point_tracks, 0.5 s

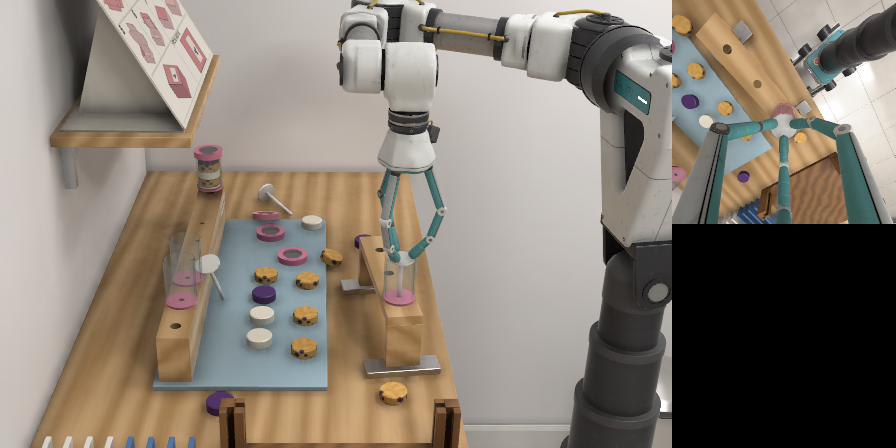R 103 42 1476, -1 90 43, 47 39 -79, 21, tips 0 -18 199, 14 8 199, -15 8 199. Base. Camera 868, 1 -90 -43
0: (404.4, 179.2, 1.424)
1: (393.9, 244.7, 1.493)
2: (407.8, 255.5, 1.460)
3: (0.000, -0.018, 0.199)
4: (0.014, 0.008, 0.199)
5: (-0.015, 0.008, 0.199)
base: (0.000, 0.000, 0.000)

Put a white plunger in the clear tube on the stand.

0: (417.9, 162.4, 1.383)
1: (416.0, 238.0, 1.433)
2: (433.1, 243.6, 1.396)
3: (0.000, -0.018, 0.200)
4: (0.016, 0.009, 0.200)
5: (-0.016, 0.009, 0.200)
